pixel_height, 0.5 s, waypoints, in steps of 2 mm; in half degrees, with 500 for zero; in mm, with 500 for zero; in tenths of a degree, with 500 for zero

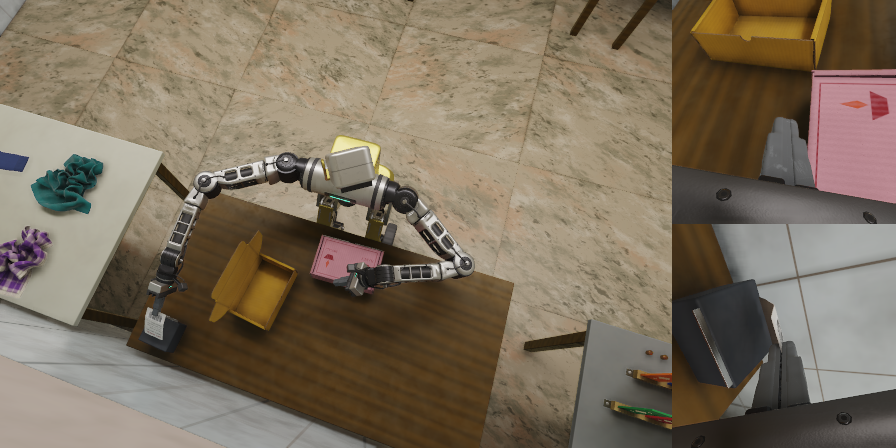R -727 1495 199, -34 42 -84, -16 -91 -39, 0. L -83 1523 302, -78 63 1, 29 34 90, 0. Base. Camera 2440, -5 94 33, 100 6 0

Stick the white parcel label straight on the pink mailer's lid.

R154309481500500500500 L336281459 B500500500
